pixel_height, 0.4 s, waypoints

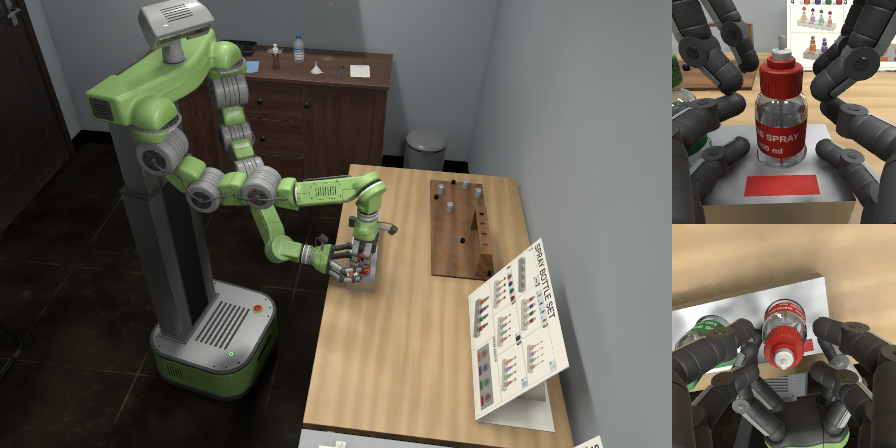R 109 1138 1203, 1 100 2, -31 2 -95, 41, tips 19 -28 146, 18 28 147, -18 28 147, -18 -28 147. L 95 1183 1202, 98 10 -16, -16 2 -99, 52, tips 18 33 147, 18 -35 147, -18 -34 147, -18 33 146. Base. Camera 1254, 1 65 76, 100 -2 0

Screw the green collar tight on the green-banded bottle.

R364251125500503502501t500500500i500500500m500500500r500500500 L358264070500500500501t500502500i500501500m500500500r500501500 B500500500
